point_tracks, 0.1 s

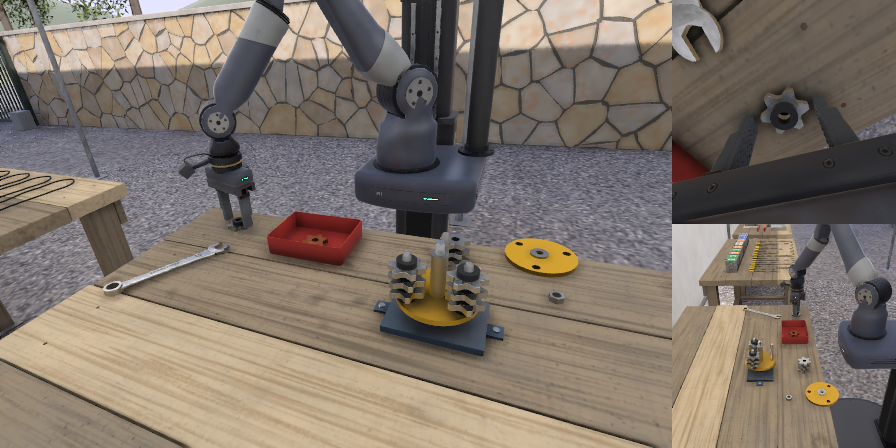R -225 -14 862, 6 89 46, -77 -25 59, 62. Base. Camera 1210, -7 -89 -46
0: (226.4, 167.0, 0.807)
1: (248.1, 221.5, 0.838)
2: (225.9, 212.8, 0.886)
base: (0.000, 0.000, 0.000)

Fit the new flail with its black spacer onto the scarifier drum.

0: (227.1, 168.9, 0.809)
1: (248.7, 223.2, 0.841)
2: (226.5, 214.4, 0.889)
